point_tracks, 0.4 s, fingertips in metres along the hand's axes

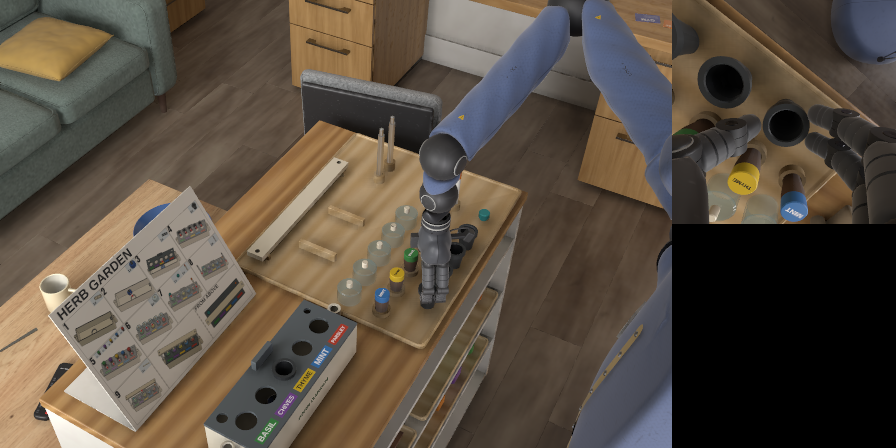R 207 133 1813, 1 73 68, 5 68 -73, 44, tips 0 -34 177, 15 32 178, -15 33 178. Base. Camera 1407, 0 -73 -68
0: (432.5, 244.2, 1.731)
1: (426.7, 272.4, 1.837)
2: (430.7, 293.7, 1.790)
3 thumb: (0.000, -0.034, 0.177)
4 index: (0.015, 0.032, 0.178)
5 middle: (-0.015, 0.033, 0.178)
base: (0.000, 0.000, 0.000)

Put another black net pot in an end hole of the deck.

0: (432.4, 246.3, 1.735)
1: (427.0, 277.3, 1.833)
2: (429.9, 292.5, 1.800)
3 thumb: (0.000, -0.027, 0.175)
4 index: (0.015, 0.026, 0.177)
5 middle: (-0.015, 0.026, 0.177)
